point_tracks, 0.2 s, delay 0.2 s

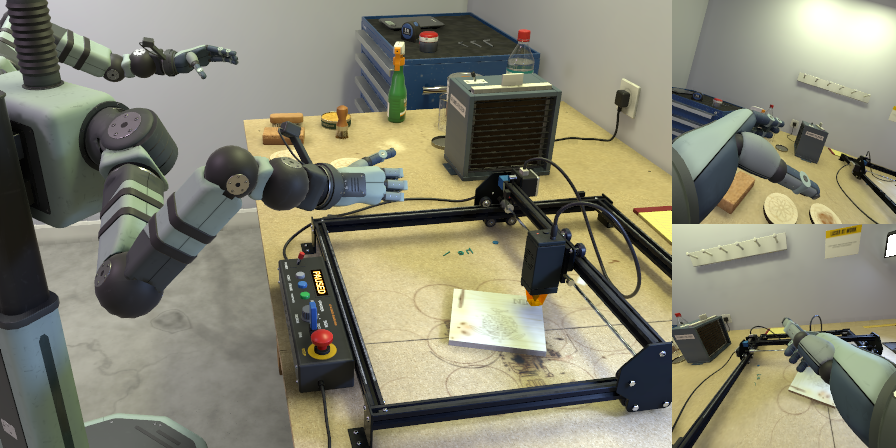R 51 -61 1093, 15 6 99, 99 -6 -15, 0, tips 54 80 67, 20 68 88, 4 71 93, -11 66 89. L -284 -383 1697, 75 47 -47, -66 61 -45, 81, tips 13 10 103, 18 -89 104, 3 -89 105, -11 -90 102. Camera 696, 0 -88 -47
0: (358.5, 173.7, 0.974)
1: (361.4, 184.3, 1.094)
2: (374.2, 183.3, 1.091)
3: (0.054, 0.080, 0.067)
4: (0.020, 0.068, 0.088)
5: (0.004, 0.071, 0.093)
6: (-0.011, 0.066, 0.089)
10: (184.8, 46.7, 1.753)
11: (201.7, 74.8, 1.675)
12: (232.3, 53.6, 1.720)
13: (0.013, 0.010, 0.103)
14: (0.018, -0.089, 0.104)
15: (0.003, -0.089, 0.105)
16: (-0.011, -0.090, 0.102)

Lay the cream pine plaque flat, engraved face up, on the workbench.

0: (409.9, 193.8, 0.950)
1: (412.2, 223.6, 1.062)
2: (425.4, 221.7, 1.059)
4: (0.020, 0.068, 0.089)
10: (184.9, 46.9, 1.754)
11: (201.8, 75.0, 1.675)
12: (232.3, 53.7, 1.720)
